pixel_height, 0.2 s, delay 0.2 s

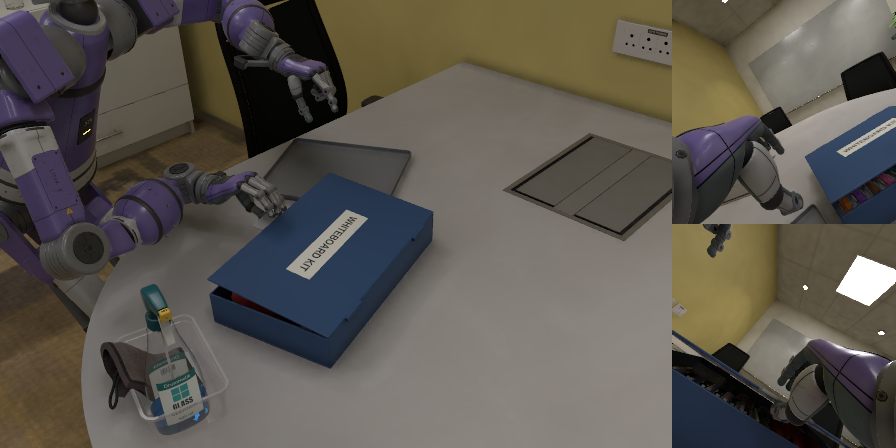R -154 733 1131, 72 54 -43, 46 -84 -28, 26, tips 15 26 124, 21 67 126, 4 67 125, -12 68 122. L -60 621 1350, 34 86 -38, -72 50 48, 42, tips 15 -8 124, 15 -86 126, 6 -44 75, -10 -40 66. Base. Camera 847, -2 56 83, 100 4 0

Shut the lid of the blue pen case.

R274213110500500500498t500501500i500500499m500501500r500500500 L320110226500500500499t500499500i500500500m500500500r500500500 B500500500
